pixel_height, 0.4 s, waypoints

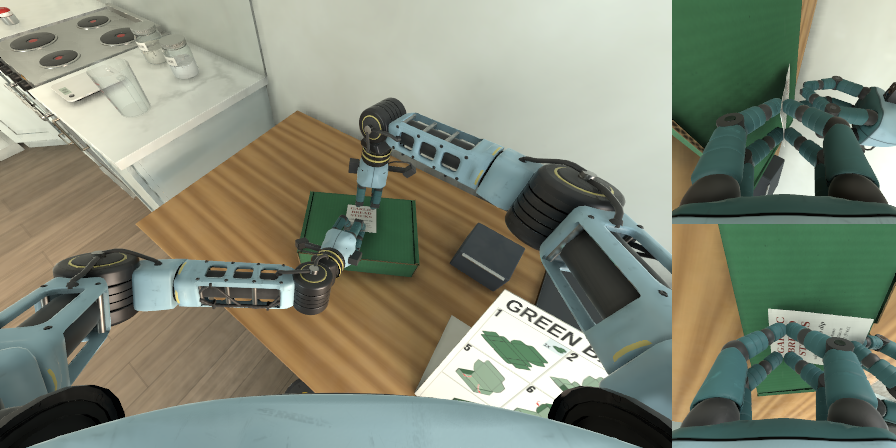R 76 526 421, -5 100 -7, -12 -8 -99, 0, tips 18 -5 130, 19 9 130, -19 7 129, -19 -9 130. L 43 530 344, 38 42 82, 6 -90 43, 0, tips 19 5 129, 19 -8 131, -19 -5 130, -19 7 130. Base. Head 0 56. Camera 641, 0 83 56, 100 0 0

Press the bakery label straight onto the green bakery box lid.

R360209086500500500500t500501499i500497498m500500499r500500499 L353227111500500500501t500497499i500506497m500509496r500491496 B500500500
